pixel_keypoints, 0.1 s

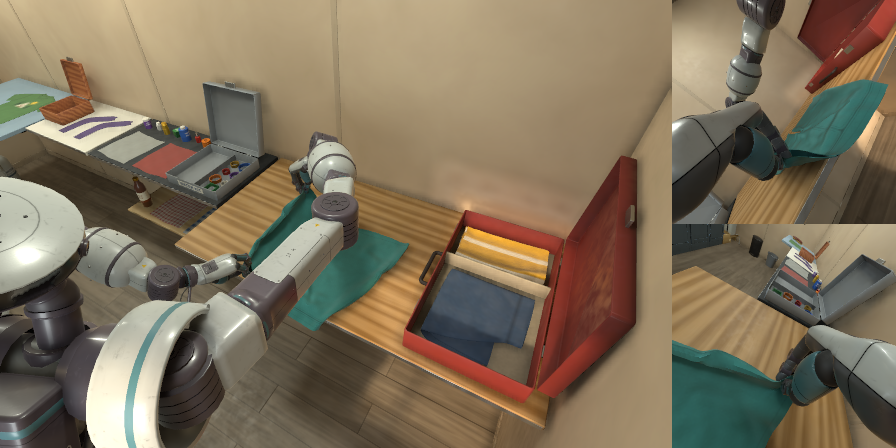R -126 -133 1464, 9 76 65, -76 -37 53, 0, tips 15 56 150, 29 67 154, 5 72 155. L -302 159 1204, 35 22 91, -76 64 13, 0, tips 10 -59 148, 28 -61 152, 5 -74 156. Base. Camera 1006, -4 -74 -67

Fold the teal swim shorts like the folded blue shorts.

R466403482472445483469442483t510527488i499477489m502487494 L386563486407571488411566487t515475489i501516492m502517492 B500500500
